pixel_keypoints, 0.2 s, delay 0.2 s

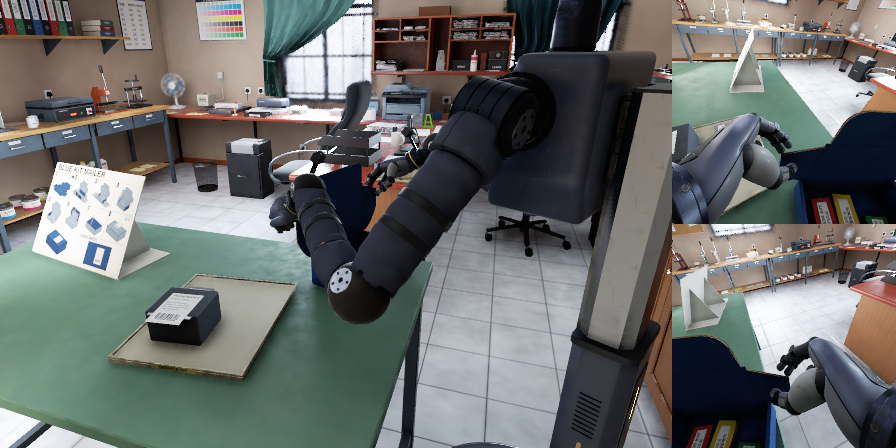R 117 -104 1358, -55 83 -6, -54 -30 79, 28, tips 15 25 124, 23 68 125, 6 68 125, -9 40 66, -21 39 60. L -95 -4 1120, 27 46 84, 92 13 -37, 22, tips 15 -27 124, 24 -65 125, 6 -64 125, -10 -40 66, -22 -39 60. Base. Camera 1425, -1 -93 -37

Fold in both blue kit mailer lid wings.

R557401499540453503532448496t500505500i500493500m500492500r500500500l500500499 L444462504467499506457497501t499494500i500508500m500508500r500500500l500499500 B500500500
